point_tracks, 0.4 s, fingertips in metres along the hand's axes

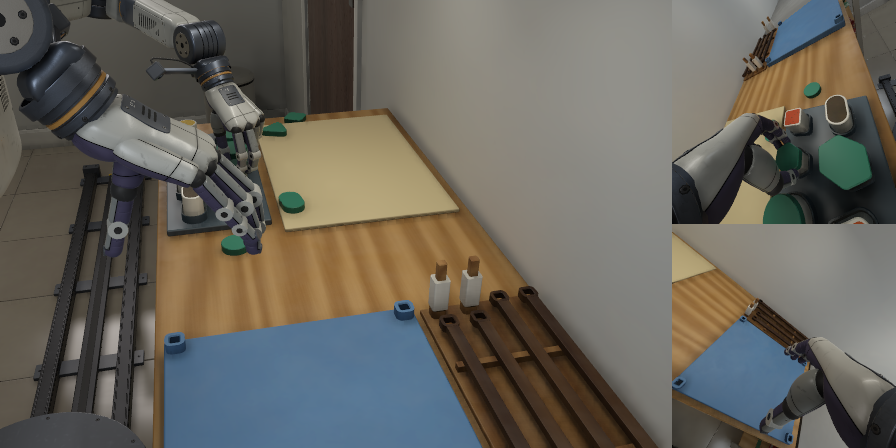R -136 11 587, 1 86 51, 98 -12 18, 96, tips 15 -12 123, 21 106 124, 4 106 125, -13 107 122, -28 104 102. L -181 -109 1197, 1 86 51, -67 -37 65, 37, tips 15 -21 124, 23 -72 125, 6 -73 125, -10 -42 56, -22 -42 51. Base. Camera 582, -1 -86 -51
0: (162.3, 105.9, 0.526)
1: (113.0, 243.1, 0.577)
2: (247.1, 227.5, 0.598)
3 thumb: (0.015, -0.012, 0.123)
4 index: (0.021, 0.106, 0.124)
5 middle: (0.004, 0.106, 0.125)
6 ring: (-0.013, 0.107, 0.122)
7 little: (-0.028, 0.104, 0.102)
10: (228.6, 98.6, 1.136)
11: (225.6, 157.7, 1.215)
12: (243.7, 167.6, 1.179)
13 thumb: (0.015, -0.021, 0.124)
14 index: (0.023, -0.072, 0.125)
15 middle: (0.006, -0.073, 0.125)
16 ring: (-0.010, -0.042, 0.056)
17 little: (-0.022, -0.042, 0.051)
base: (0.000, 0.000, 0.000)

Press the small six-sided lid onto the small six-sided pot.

0: (164.2, 106.3, 0.526)
1: (114.5, 243.3, 0.577)
2: (248.4, 227.8, 0.598)
10: (229.8, 104.0, 1.142)
11: (228.8, 163.6, 1.216)
12: (242.2, 171.1, 1.189)
13 thumb: (0.019, -0.062, 0.108)
14 index: (0.021, -0.052, 0.119)
15 middle: (0.005, -0.053, 0.118)
16 ring: (-0.011, -0.042, 0.056)
base: (0.000, 0.000, -0.001)
